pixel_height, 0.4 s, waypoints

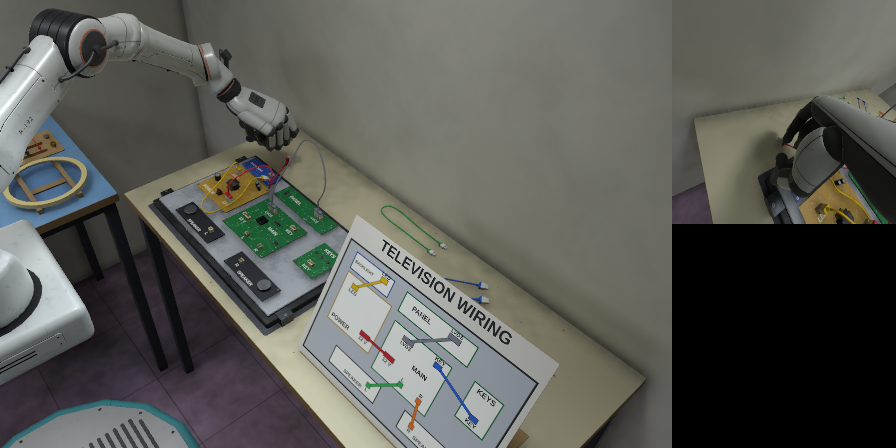R -171 906 1316, 1 98 17, 98 2 -17, 10, tips 25 44 154, 25 89 156, 9 62 105, -14 57 94, -30 55 84. Base. Camera 967, 0 67 74, 100 0 0

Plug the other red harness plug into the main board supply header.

R286156030501509498499t500500500i500500500m500500500r500500500l500500500 B500500500
